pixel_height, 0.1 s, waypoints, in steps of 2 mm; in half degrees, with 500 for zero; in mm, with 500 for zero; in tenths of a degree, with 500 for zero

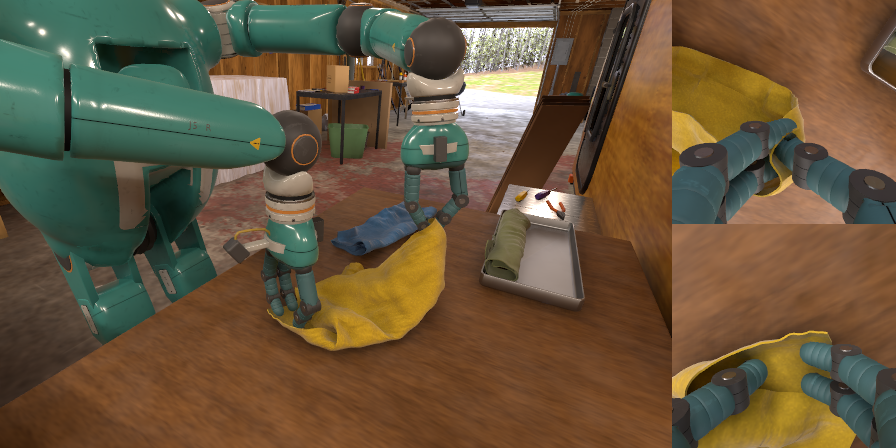R -51 320 409, -1 100 1, -58 -1 81, 21, tips 0 -19 145, 12 18 147, -12 18 147. L 151 215 482, 12 99 -8, 99 -12 -4, 0, tips 0 3 144, 12 0 146, -12 -2 146. Base. Camera 1138, 1 41 91, 100 -3 0

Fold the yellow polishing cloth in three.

R291313407500500500498t500502500i500498500m500498500 L433225461500500500500t500474482i500522486m500522487 B500500500
